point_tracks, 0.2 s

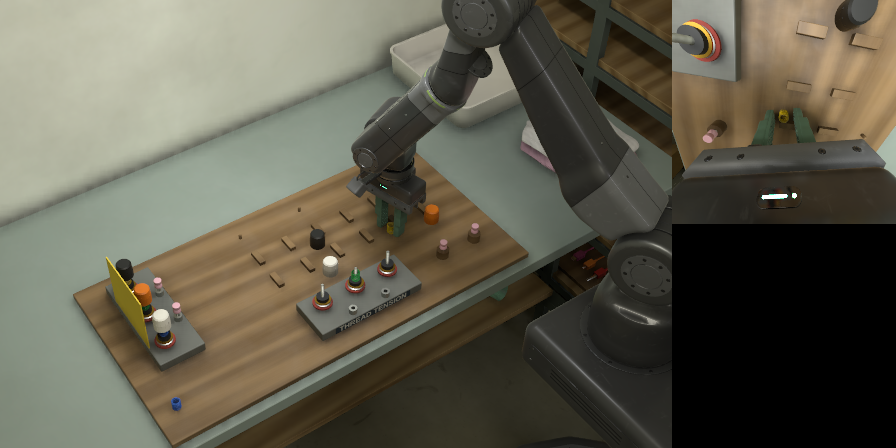R 97 0 1821, 0 71 70, -75 -46 47, 27. Base. Camera 2091, 0 -71 -70
0: (392.0, 172.5, 1.737)
1: (400.0, 229.4, 1.810)
2: (379.4, 217.2, 1.832)
base: (0.000, 0.000, 0.000)

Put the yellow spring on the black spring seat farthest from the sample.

0: (391.9, 174.3, 1.739)
1: (399.9, 231.0, 1.812)
2: (379.3, 218.9, 1.834)
